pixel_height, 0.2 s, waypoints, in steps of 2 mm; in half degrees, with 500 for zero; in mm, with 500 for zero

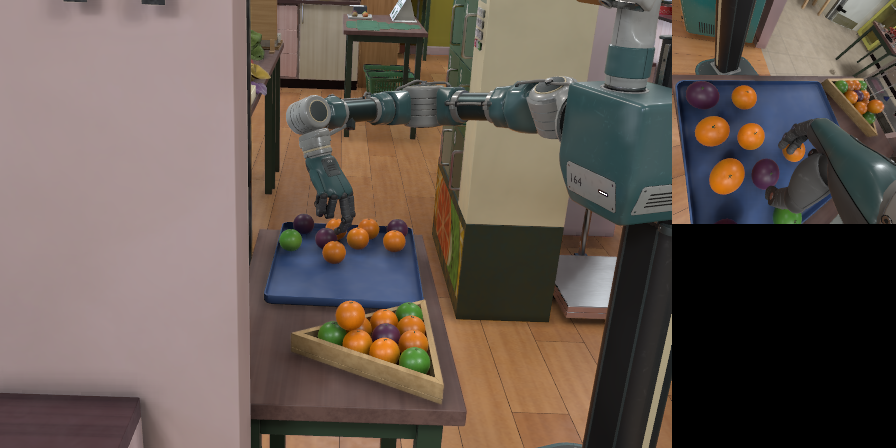R 8 579 1469, -13 98 16, 63 21 -75, 54, tips 15 12 124, 24 81 125, 6 82 125, -10 40 66, -22 39 60. Camera 1419, 1 37 93, 100 -3 0

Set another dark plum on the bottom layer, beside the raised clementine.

R328226410500500500494t500504500i500496500m500496500r500500499l500500500
